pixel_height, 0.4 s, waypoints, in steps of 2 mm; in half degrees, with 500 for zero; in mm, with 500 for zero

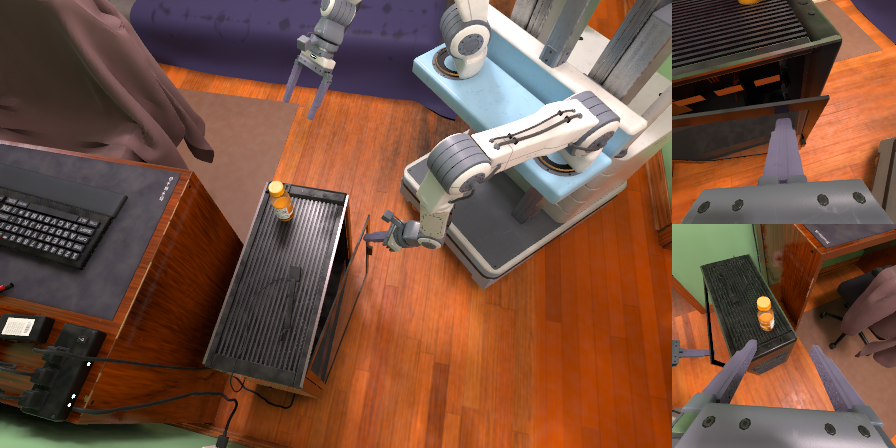R -144 763 726, -46 74 -49, -72 0 69, 79. L 28 1080 493, -64 71 29, 41 0 91, 0. Camera 1568, -6 89 45, 100 6 0

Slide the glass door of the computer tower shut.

R298105403 L354233244500502500501
